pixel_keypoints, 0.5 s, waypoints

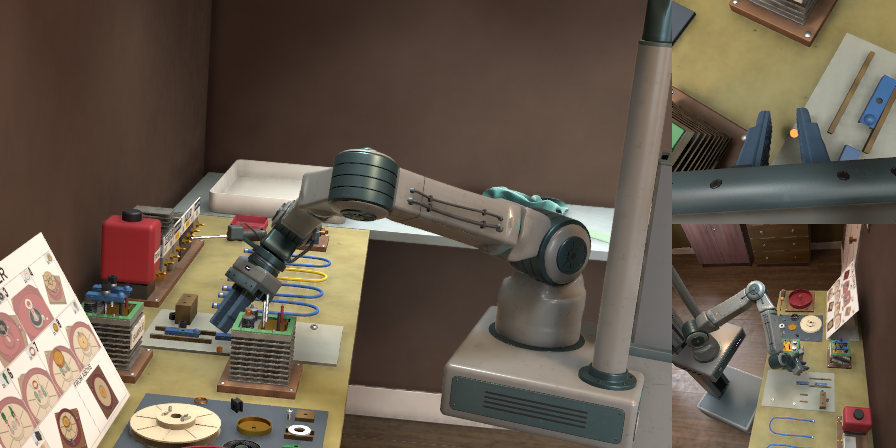R -207 178 1920, -59 80 -14, -51 -23 83, 23. Base. Camera 1533, 8 -97 -24

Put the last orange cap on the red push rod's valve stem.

R422592511389677510378666509 B500500500
